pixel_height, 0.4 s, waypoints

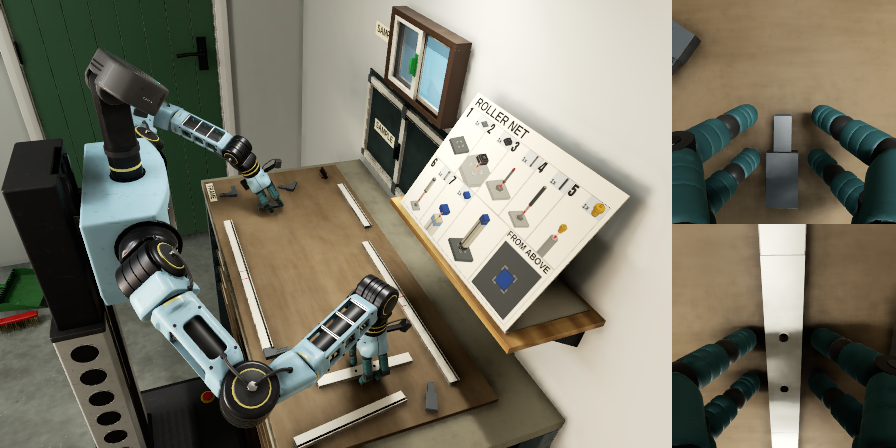R 117 911 700, 0 100 0, 34 0 -94, 37, tips 19 -27 131, 19 26 131, -19 26 131, -19 -27 131. L -150 901 1322, 44 88 16, 33 0 -94, 36, tips 19 27 131, 19 -26 131, -19 -26 131, -19 26 131. Base. Camera 937, 3 60 80, 100 -6 0

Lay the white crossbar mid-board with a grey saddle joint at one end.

R365367026500500500477t500512498i500485497m500484497r500516497 L272200036500500500480t500491500i500511500m500511500r500489500 B500500500
